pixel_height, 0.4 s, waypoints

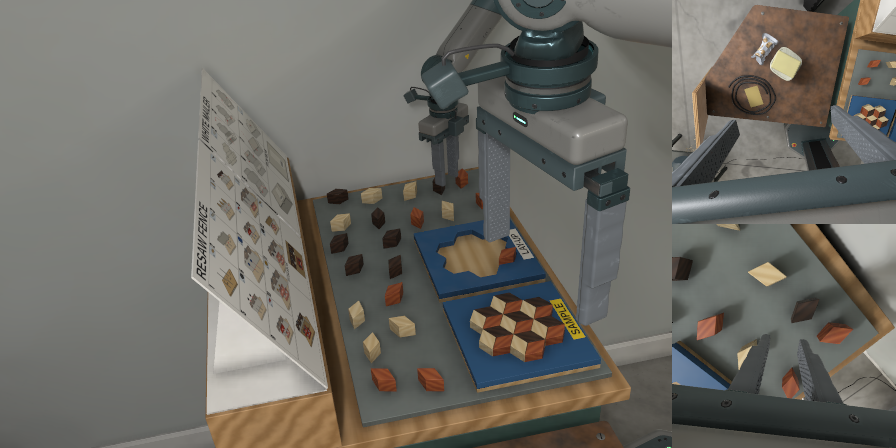R 153 874 1456, 0 100 -1, 70 0 71, 39. L 133 406 504, 0 100 0, -39 0 92, 128. Base. Camera 955, -7 56 83, 99 13 0

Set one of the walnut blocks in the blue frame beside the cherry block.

R437169070501521500500 L539263550500500500500 B500500500
